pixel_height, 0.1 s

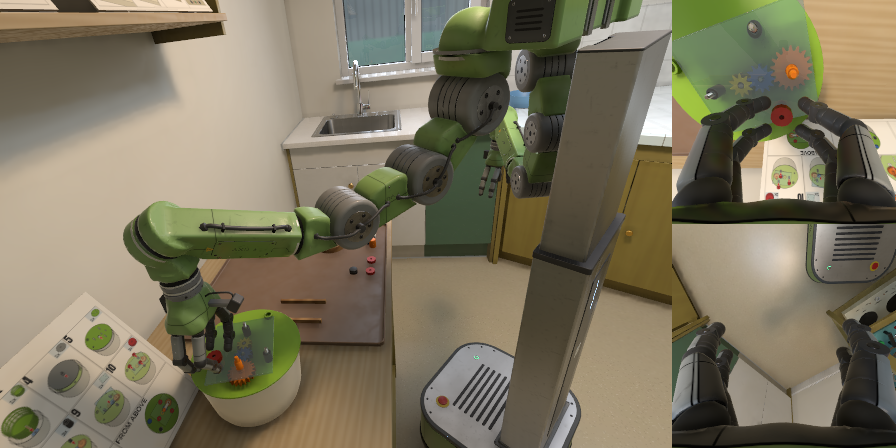R 536 612 1250, 0 100 0, -71 0 -70, 126, tips 18 -74 147, 18 74 147, -18 74 147, -18 -74 147. L -278 485 437, 0 100 0, -17 0 -99, 29, tips 18 23 147, 18 -22 147, -18 -22 146, -18 22 147. Base. Camera 647, -6 49 87, 99 12 0

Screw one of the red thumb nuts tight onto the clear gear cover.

R494185035i500500500m500500500r500500500 L209354163500470500502t500501500i500499500m500499500r500501500 B500500500
